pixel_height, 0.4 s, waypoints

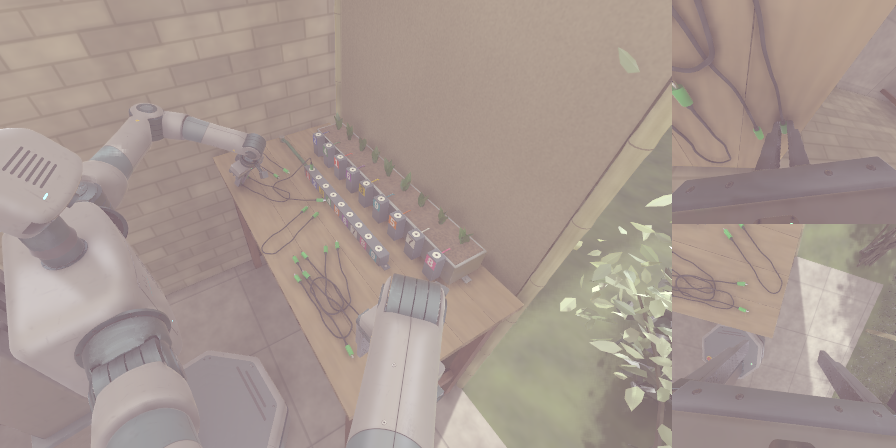R 86 625 207, 0 100 0, 60 0 -80, 128. L -402 866 1059, -44 84 31, -57 0 -82, 12. Base. Camera 885, -1 73 69, 100 1 0

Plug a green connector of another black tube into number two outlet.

R387380260500500500500 L241175068501499500488 B500500500
